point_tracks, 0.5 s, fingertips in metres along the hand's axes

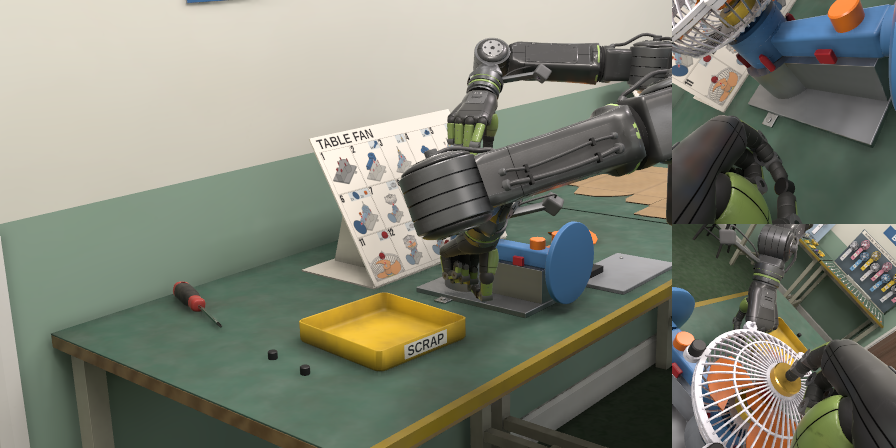R 255 -104 1717, -3 100 9, -42 7 -91, 56, tips 15 -1 124, 15 96 125, 7 44 74, -10 40 66, -21 40 59. L 225 120 1528, 4 97 26, 22 24 -95, 2, tips 18 -33 107, 18 -57 108, 6 -44 67, -9 -40 60, -21 -40 54. Base. Camera 557, -5 -97 -25
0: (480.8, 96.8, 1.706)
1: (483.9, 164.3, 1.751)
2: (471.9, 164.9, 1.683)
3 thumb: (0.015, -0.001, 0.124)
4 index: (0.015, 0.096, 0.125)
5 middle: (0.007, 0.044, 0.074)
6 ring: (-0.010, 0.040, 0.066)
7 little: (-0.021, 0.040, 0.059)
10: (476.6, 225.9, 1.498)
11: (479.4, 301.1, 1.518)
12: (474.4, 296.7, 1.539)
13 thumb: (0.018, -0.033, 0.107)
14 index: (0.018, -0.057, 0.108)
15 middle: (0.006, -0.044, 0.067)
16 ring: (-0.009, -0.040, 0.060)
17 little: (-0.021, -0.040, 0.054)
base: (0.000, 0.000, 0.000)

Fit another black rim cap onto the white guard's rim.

0: (480.2, 103.1, 1.707)
1: (483.3, 169.7, 1.750)
2: (473.6, 171.8, 1.695)
4 index: (0.016, 0.078, 0.127)
6 ring: (-0.010, 0.041, 0.065)
10: (447.8, 162.7, 1.491)
11: (454.9, 238.1, 1.515)
12: (443.8, 236.6, 1.526)
13 thumb: (0.019, -0.045, 0.100)
14 index: (0.022, -0.044, 0.101)
15 middle: (0.006, -0.044, 0.063)
16 ring: (-0.010, -0.041, 0.057)
17 little: (-0.021, -0.041, 0.052)
